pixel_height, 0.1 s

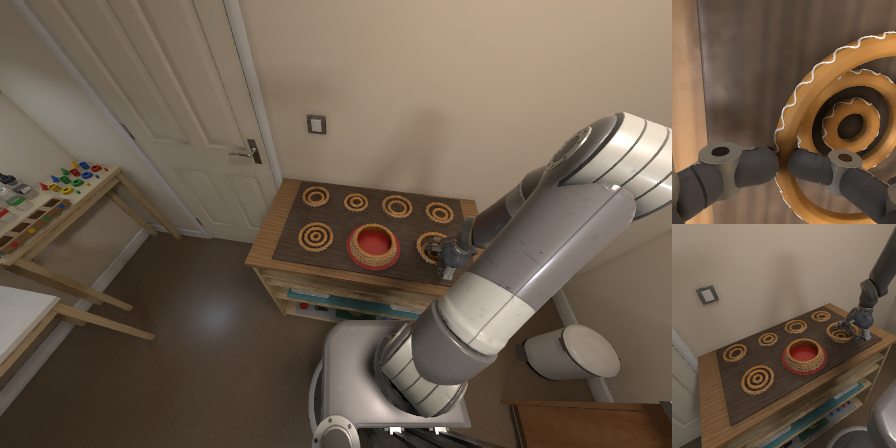R 416 802 417, 3 99 15, 16 -16 98, 6, tips 0 -16 158, 30 95 176, 0 13 161, -30 95 176. Base. Camera 872, 0 79 61, 100 0 0

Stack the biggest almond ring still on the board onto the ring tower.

R439260089501500500494t500509495i500500500m500484490r500500500 B500500500
